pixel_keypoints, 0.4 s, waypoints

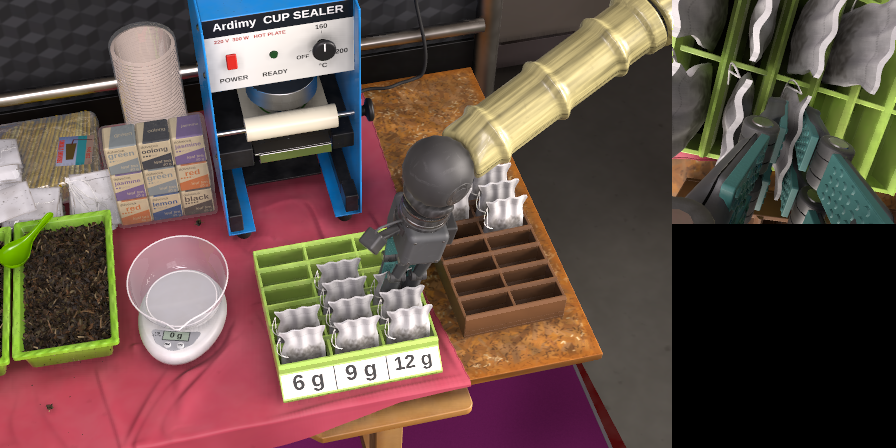R 86 75 1538, -16 60 78, -21 -79 57, 8. Base. Camera 1274, -2 -67 -74

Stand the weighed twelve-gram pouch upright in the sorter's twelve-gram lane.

R580503500565599497558561503 B500500500
